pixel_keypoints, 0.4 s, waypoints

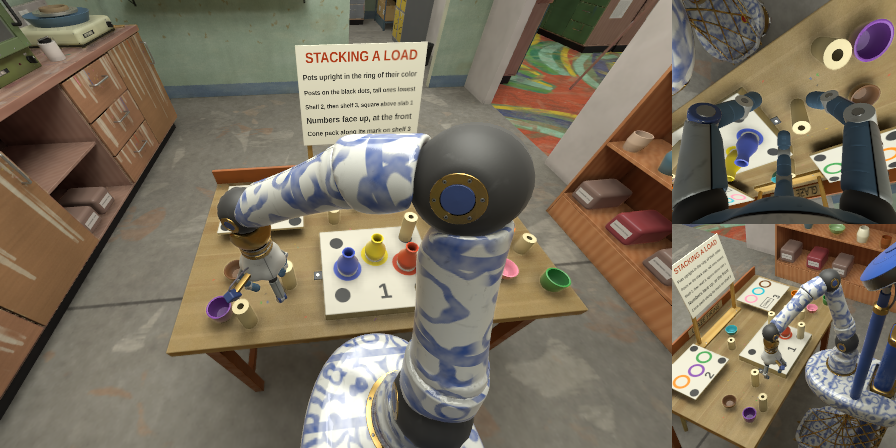R -148 143 609, 1 66 76, -58 -61 54, 58, tips 0 -37 147, 32 18 147, -32 18 146. Base. Head -6 49. Camera 737, 0 -66 -75

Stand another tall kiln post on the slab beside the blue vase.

R384572539408631532395591535t500500500i500500500m500500500 B500500500
